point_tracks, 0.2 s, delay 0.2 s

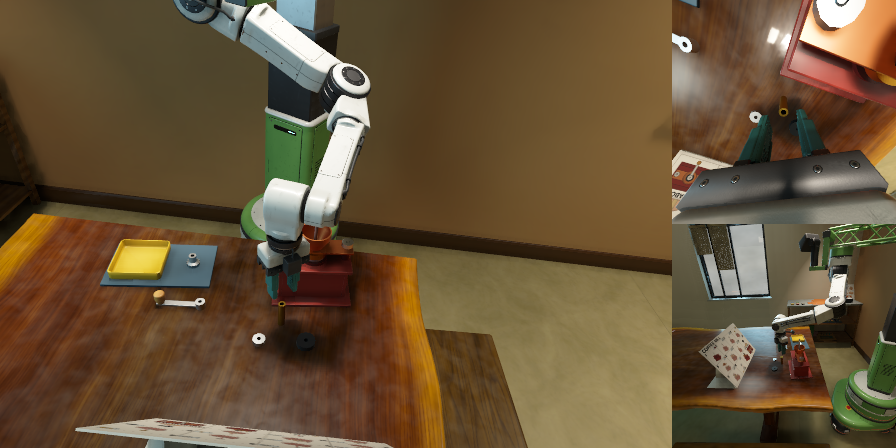R -114 135 931, -10 79 61, 83 -27 49, 36. Base. Camera 800, 11 -78 -61
0: (283.1, 243.7, 0.858)
1: (269.5, 290.9, 0.917)
2: (293.0, 281.9, 0.945)
base: (0.000, 0.000, 0.000)

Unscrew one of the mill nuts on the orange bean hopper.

0: (284.1, 221.6, 0.847)
1: (269.4, 262.0, 0.926)
2: (294.9, 270.7, 0.914)
